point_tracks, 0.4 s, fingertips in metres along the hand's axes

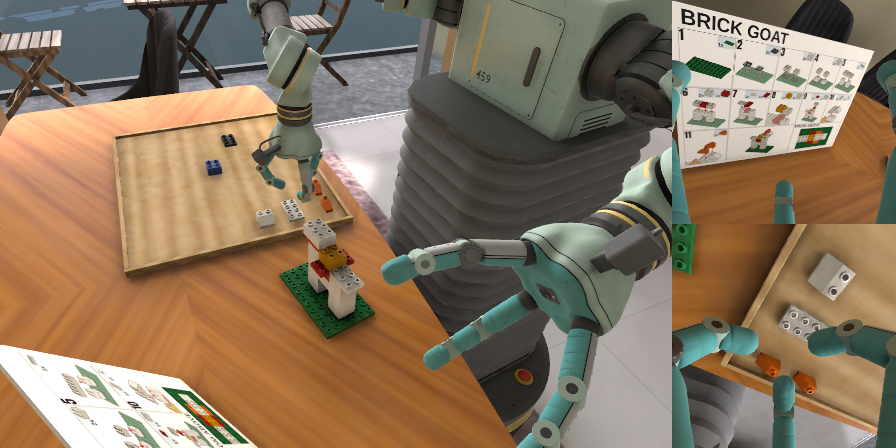R -77 -67 868, -4 76 65, -41 -60 68, 41, tips 0 -30 133, 24 14 132, -24 14 132. L 88 101 343, -84 53 -8, -50 -83 -23, 142, tips 0 82 147, 71 -41 147, -71 -41 147. Base. Camera 1345, 4 -76 -65
0: (294.0, 132.9, 0.790)
1: (300.6, 197.3, 0.847)
2: (289.5, 179.9, 0.889)
3 thumb: (0.000, -0.030, 0.133)
4 index: (0.024, 0.014, 0.132)
5 middle: (-0.024, 0.014, 0.132)
10: (575.9, 270.8, 0.353)
11: (400.1, 270.4, 0.324)
12: (495.1, 433.5, 0.362)
13 thumb: (0.000, 0.082, 0.147)
14 index: (0.071, -0.041, 0.147)
15 middle: (-0.071, -0.041, 0.147)
base: (0.000, 0.000, 0.000)

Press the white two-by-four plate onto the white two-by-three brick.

0: (292.1, 142.0, 0.821)
1: (298.5, 203.8, 0.878)
2: (288.1, 186.1, 0.920)
4 index: (0.026, 0.015, 0.132)
5 middle: (-0.025, 0.015, 0.132)
10: (576.2, 271.0, 0.353)
11: (400.3, 270.7, 0.324)
12: (495.4, 433.8, 0.361)
